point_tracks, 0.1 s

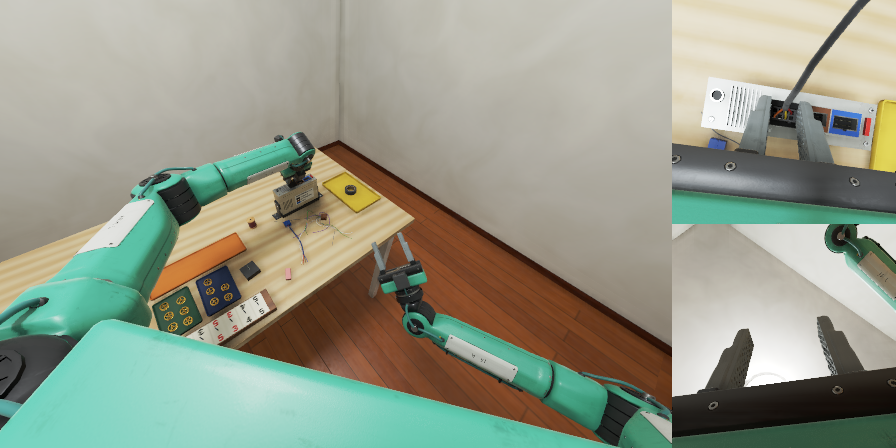R 134 47 582, -37 -93 6, -88 37 31, 60. L -174 -174 874, -32 28 91, 78 -46 41, 24. Camera 685, 0 -66 -75
0: (404.5, 284.7, 0.575)
1: (401.5, 235.8, 0.569)
2: (372.4, 246.3, 0.594)
10: (295.2, 162.3, 0.765)
11: (295.3, 176.2, 0.883)
12: (285.5, 180.5, 0.865)

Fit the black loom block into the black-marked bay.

0: (404.5, 284.5, 0.575)
1: (401.4, 235.6, 0.570)
2: (372.4, 246.2, 0.594)
10: (295.4, 163.3, 0.768)
11: (292.9, 178.2, 0.881)
12: (288.4, 180.1, 0.873)
